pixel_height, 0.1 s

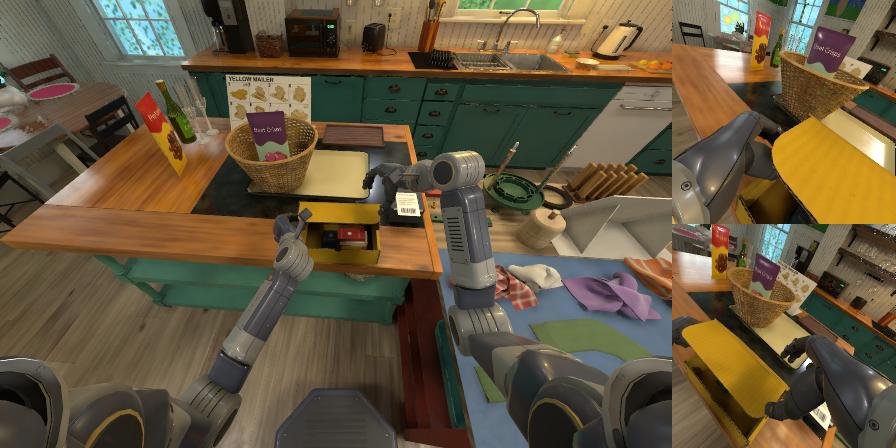R 102 433 461, -29 95 8, -32 -17 93, 73, tips 15 3 124, 24 91 125, 6 91 125, -10 40 67, -21 39 59. L -110 559 491, 37 58 72, 87 6 -50, 1, tips 15 -38 124, 25 -55 126, 7 -52 125, -10 -43 56, -22 -42 51. Base. Head 0 49. Camera 677, 0 76 65, 100 0 0

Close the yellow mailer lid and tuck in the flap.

R361192257486511496499t500500500i500500500m500500500r500500500l500500500 L301221114499502500499t497489496i496513495m499503498r500500500l500500500 B500500500 E500500
